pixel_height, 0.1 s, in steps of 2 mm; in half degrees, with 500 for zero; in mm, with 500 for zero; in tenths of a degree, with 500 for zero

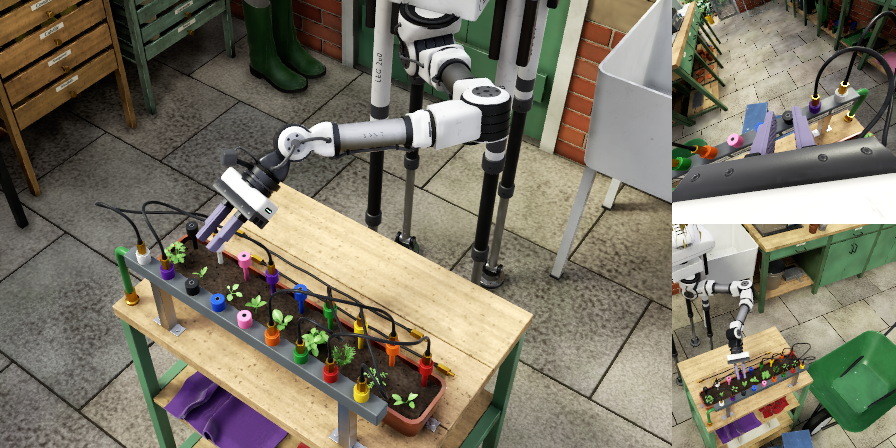R -231 1083 1012, -66 52 -54, -63 0 77, 23. Base. Camera 2199, -1 72 70, 100 1 0

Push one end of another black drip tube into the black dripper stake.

R238229571508500490500 B500500500
